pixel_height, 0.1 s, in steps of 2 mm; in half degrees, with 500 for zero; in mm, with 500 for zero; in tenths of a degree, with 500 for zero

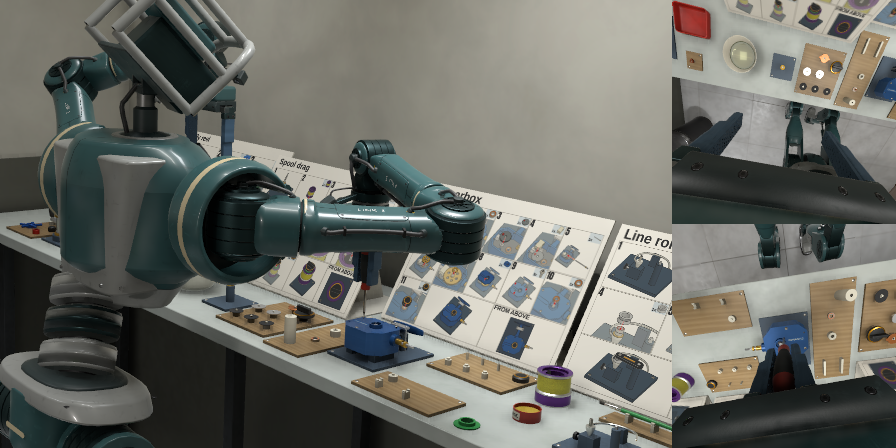R 75 462 1793, -1 100 1, -72 -2 69, 20. L -232 284 2043, 0 100 0, 64 0 -76, 110. Base. Camera 1416, 1 20 98, 100 -5 0

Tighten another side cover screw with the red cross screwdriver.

R370274478500452499480 L208146566
